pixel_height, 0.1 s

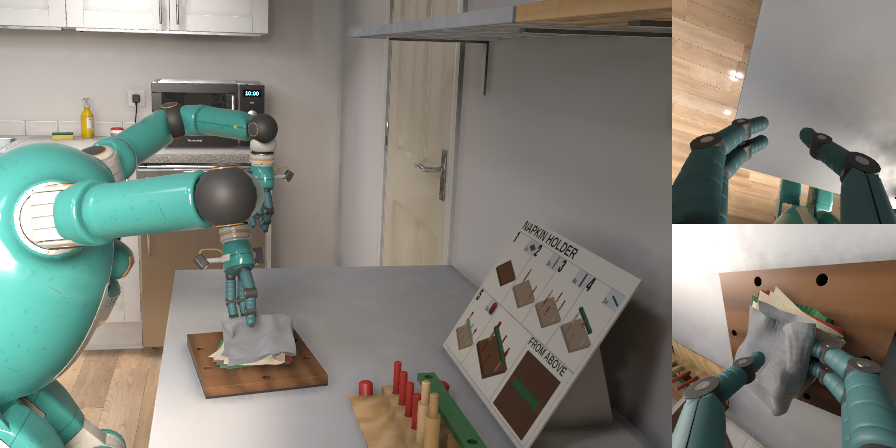R -153 483 1323, 17 91 -39, -35 42 84, 41, tips 0 -30 146, 12 28 147, -12 28 147. L -174 415 1834, -1 100 0, 43 1 -90, 34, tips 0 26 146, 12 -25 147, -12 -25 146. Base. Camera 559, 1 22 98, 100 -3 0

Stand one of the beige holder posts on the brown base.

R245318077500500500501t500499500i500500500m500500500 L260222144500500500501t500500500i500500500m500500500 B500500500
